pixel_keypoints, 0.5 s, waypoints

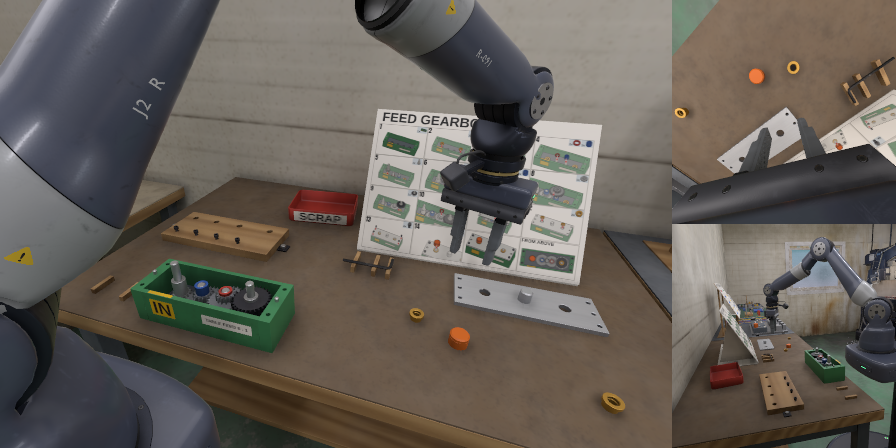R 209 40 521, -3 88 48, -78 -32 54, 40. Base. Camera 394, 2 -88 -48

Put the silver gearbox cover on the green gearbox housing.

R718481583714583592674572558 B500500500
